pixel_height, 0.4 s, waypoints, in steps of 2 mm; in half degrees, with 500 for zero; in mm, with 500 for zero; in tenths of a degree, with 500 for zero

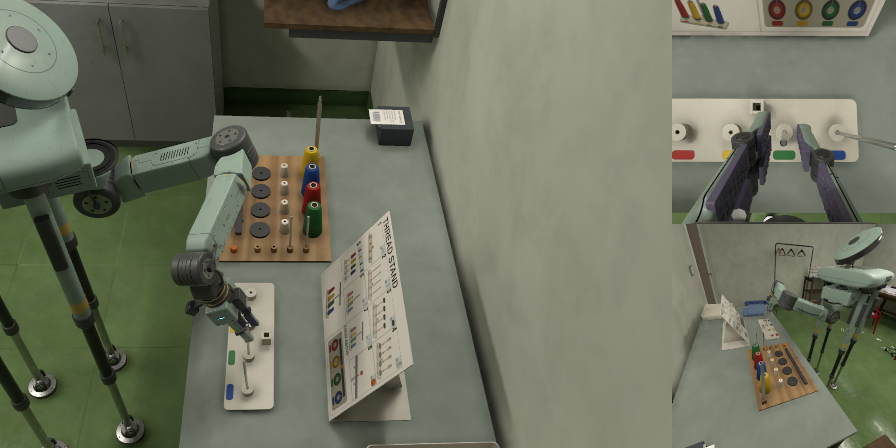R -102 1249 778, 41 91 2, 6 0 -100, 26. Base. Camera 2187, 6 74 66, 100 -8 0

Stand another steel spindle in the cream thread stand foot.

R241305494500500500506 B500500500
